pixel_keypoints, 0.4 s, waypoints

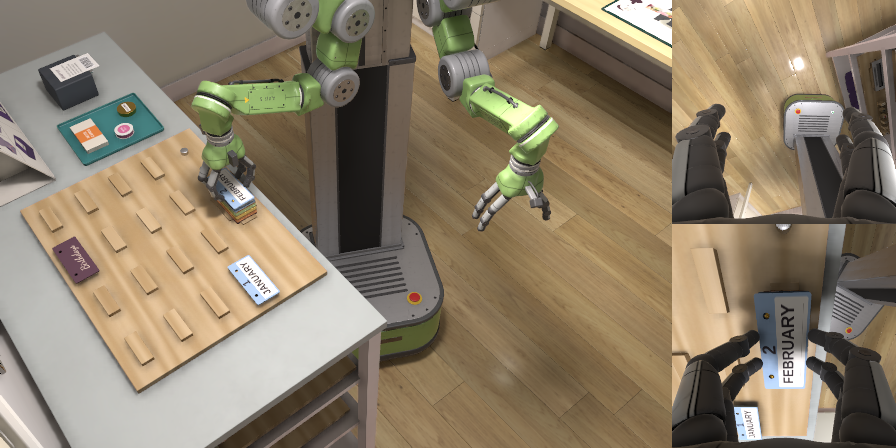R -250 -91 1672, 1 65 76, 79 -48 39, 53, tips 18 -35 147, 18 35 146, -18 35 146, -18 -35 147. L 386 -20 1569, 2 65 76, -98 16 -11, 126, tips 18 74 147, 18 -74 147, -18 -74 147, -18 74 147. Base. Camera 1285, -2 -65 -76

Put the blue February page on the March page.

R387389504383453506404436502t500501500i500497500m500497500r500502500 L683428500 B500500500
